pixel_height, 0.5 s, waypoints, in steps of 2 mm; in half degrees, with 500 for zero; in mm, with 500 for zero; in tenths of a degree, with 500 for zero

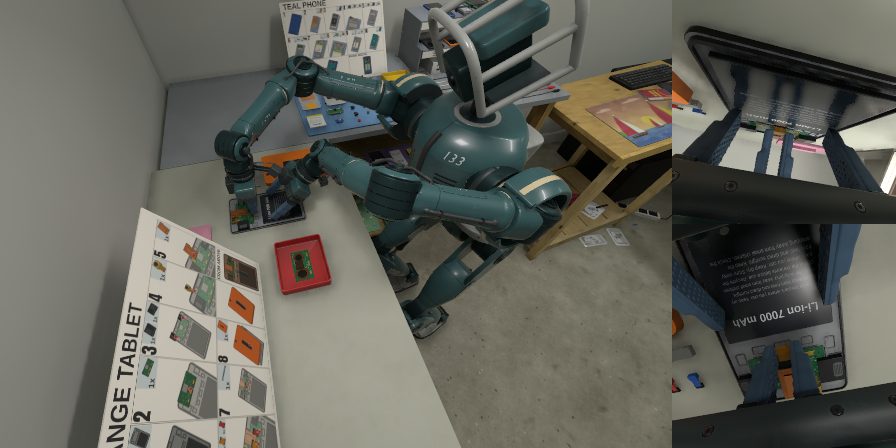R -237 642 559, 0 100 0, 25 0 -97, 15. L -184 642 574, -72 66 -20, 26 0 -97, 86. Base. Camera 1516, -1 79 61, 100 1 0

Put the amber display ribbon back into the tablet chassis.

R253207433500500500485 L273204433500500498500 B500500500
